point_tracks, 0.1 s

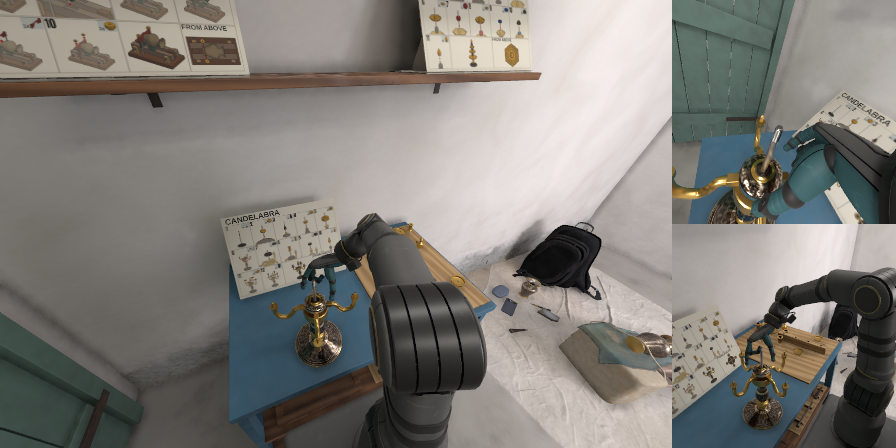R -48 172 576, -17 96 21, -91 -24 34, 48, tips 13 -2 105, 13 80 106, 5 37 62. Base. Camera 707, 0 -81 -59
0: (323.8, 245.9, 0.550)
1: (328.1, 294.4, 0.564)
2: (304.7, 285.3, 0.587)
3: (0.013, -0.002, 0.105)
4: (0.013, 0.080, 0.106)
5: (0.005, 0.037, 0.062)
base: (0.000, 0.000, 0.000)

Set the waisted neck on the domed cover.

0: (327.4, 230.0, 0.565)
1: (329.0, 277.9, 0.578)
2: (307.2, 267.9, 0.606)
3: (0.013, -0.003, 0.105)
5: (0.006, 0.037, 0.062)
